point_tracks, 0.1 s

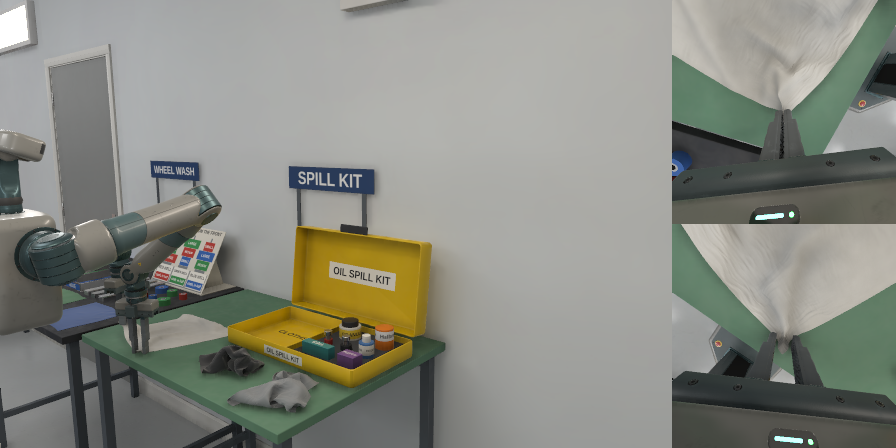R -636 408 1812, 2 99 16, 98 1 -19, 26. L -766 350 2012, 2 99 16, -23 16 -96, 2. Base. Camera 697, -1 -99 -16
0: (136.8, 312.9, 1.793)
1: (133.0, 347.9, 1.817)
2: (146.0, 348.8, 1.808)
10: (120.3, 287.8, 1.993)
11: (121.1, 321.0, 2.001)
12: (124.8, 318.9, 2.023)
base: (0.000, 0.000, 0.000)

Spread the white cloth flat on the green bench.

0: (136.8, 313.4, 1.794)
1: (133.0, 348.4, 1.817)
2: (145.9, 349.2, 1.809)
10: (120.3, 287.8, 1.993)
11: (121.0, 321.0, 2.001)
12: (124.8, 318.9, 2.023)
